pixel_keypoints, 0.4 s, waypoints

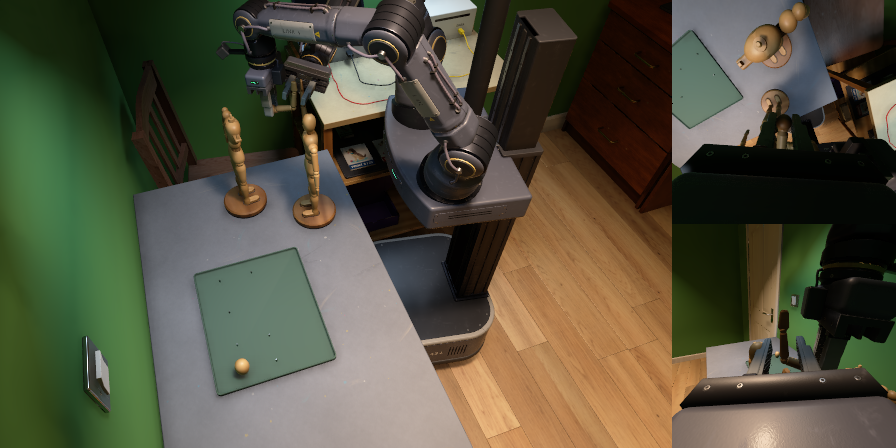R -95 -295 1199, -24 71 -66, -96 -29 3, 34. L -155 -277 1232, 6 65 76, 26 -74 62, 21. Base. Camera 1088, -1 -64 -77

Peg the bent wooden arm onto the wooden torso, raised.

R472267499469312499447302499 L422262487432325483430332494 B500500500
